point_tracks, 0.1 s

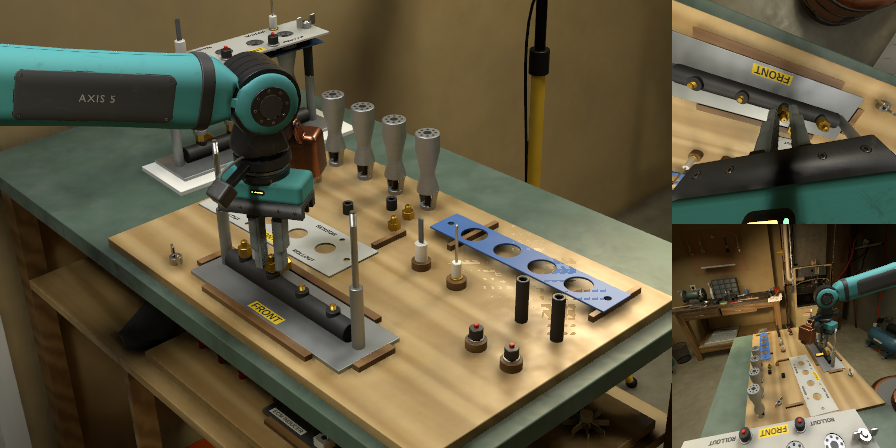R -82 44 1346, 5 87 49, -95 -12 30, 15. Camera 1608, -5 -87 -48
0: (262.9, 172.5, 1.288)
1: (283.5, 259.2, 1.341)
2: (257.5, 255.7, 1.351)

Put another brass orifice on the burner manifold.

0: (262.6, 173.4, 1.288)
1: (278.5, 261.9, 1.338)
2: (261.9, 254.7, 1.355)
